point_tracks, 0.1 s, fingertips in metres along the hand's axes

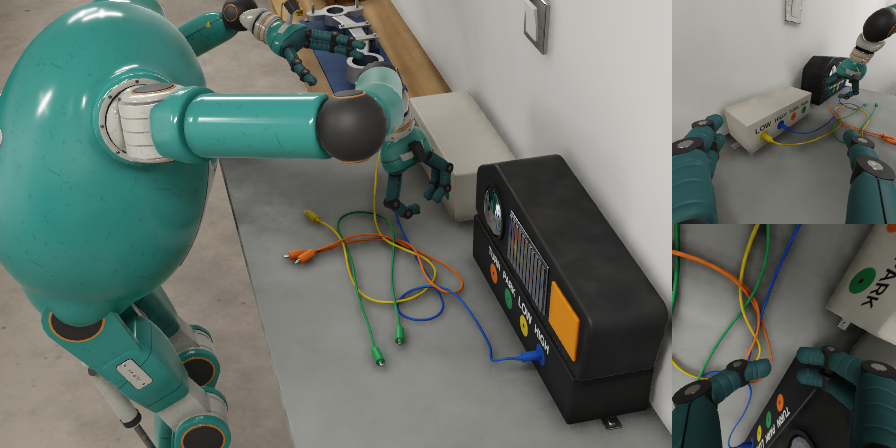R 149 -28 1856, 35 81 48, 74 -55 39, 24, tips 0 -21 129, 12 20 131, -12 20 130. L -4 -303 2117, 79 48 -38, -60 48 -64, 126, tips 0 75 145, 12 -74 147, -12 -74 147. Base. Camera 1097, -4 -83 -55
0: (401.6, 144.9, 1.799)
1: (415.2, 213.1, 1.848)
2: (434.0, 198.7, 1.865)
3 thumb: (0.000, -0.021, 0.129)
4 index: (0.012, 0.020, 0.131)
5 middle: (-0.012, 0.020, 0.130)
10: (284.1, 36.3, 2.163)
11: (309.2, 78.1, 2.070)
12: (355.8, 48.3, 2.164)
13 thumb: (0.000, 0.075, 0.145)
14 index: (0.012, -0.074, 0.147)
15 middle: (-0.012, -0.074, 0.147)
base: (0.000, 0.000, 0.000)

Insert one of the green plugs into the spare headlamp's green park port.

0: (407.6, 152.3, 1.776)
1: (416.1, 222.2, 1.824)
2: (438.0, 210.1, 1.837)
10: (284.3, 36.0, 2.162)
11: (309.5, 77.9, 2.070)
12: (356.0, 47.9, 2.164)
